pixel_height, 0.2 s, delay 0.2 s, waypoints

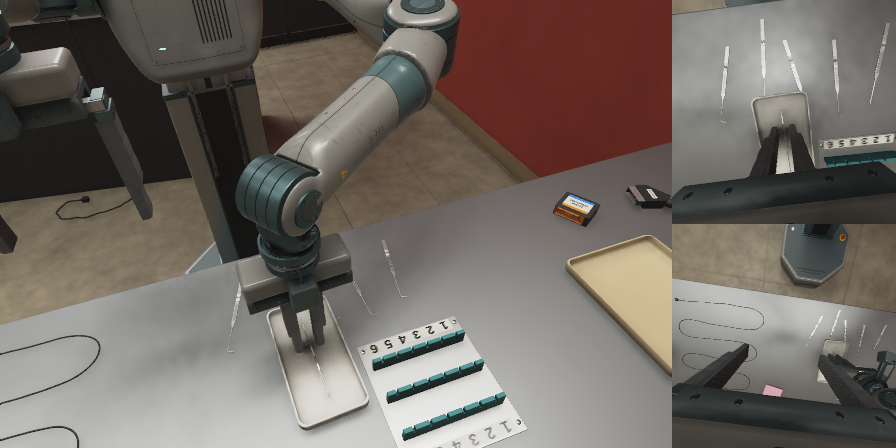R -294 290 337, 0 100 0, 95 0 31, 128. L -71 528 337, 0 100 0, 94 0 35, 20. Camera 548, -4 68 73, 100 6 0

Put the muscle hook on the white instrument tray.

R075220258500500500500 L316287122500500500500
